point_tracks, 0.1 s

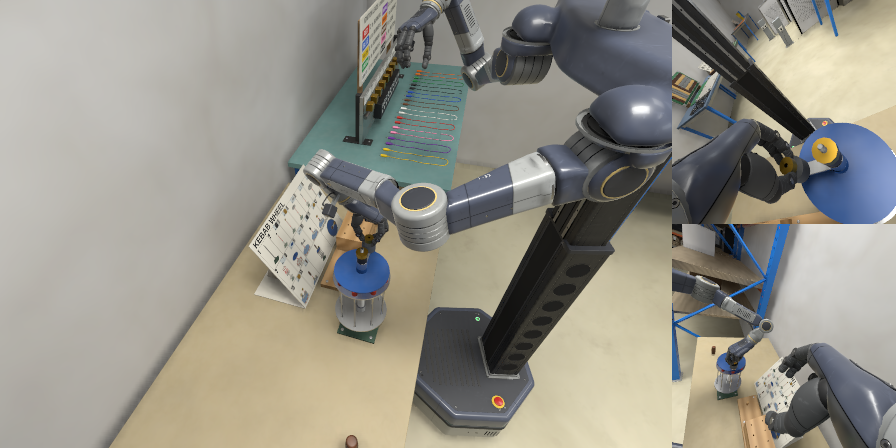R 215 -436 966, 0 94 35, -83 20 -52, 56, tips 15 11 124, 24 82 125, 7 82 126, -10 40 66, -21 39 60. L 87 35 948, 4 71 70, -99 -5 10, 17, tips 15 -31 124, 24 -63 126, 6 -62 125, -10 -43 56, -22 -42 51. Base. Camera 1753, -4 -71 -71
0: (417.9, 11.2, 0.924)
1: (424.3, 62.4, 0.986)
2: (404.2, 61.4, 0.947)
3: (0.015, 0.011, 0.124)
4: (0.024, 0.082, 0.125)
5: (0.007, 0.082, 0.126)
6: (-0.010, 0.040, 0.066)
7: (-0.021, 0.039, 0.060)
10: (368.9, 202.3, 0.863)
11: (360.8, 235.8, 0.950)
12: (374.5, 236.5, 0.946)
13: (0.015, -0.031, 0.124)
14: (0.024, -0.063, 0.126)
15: (0.006, -0.062, 0.125)
16: (-0.010, -0.043, 0.056)
17: (-0.022, -0.042, 0.051)
base: (0.000, 0.000, 0.000)

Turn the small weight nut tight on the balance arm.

0: (417.7, 11.3, 0.925)
1: (424.2, 62.4, 0.986)
2: (404.1, 61.4, 0.947)
5: (0.007, 0.083, 0.126)
10: (368.9, 202.3, 0.864)
11: (363.5, 235.9, 0.949)
12: (371.6, 236.3, 0.947)
13: (0.016, -0.046, 0.119)
14: (0.023, -0.054, 0.123)
15: (0.006, -0.057, 0.123)
16: (-0.010, -0.044, 0.056)
17: (-0.021, -0.041, 0.051)
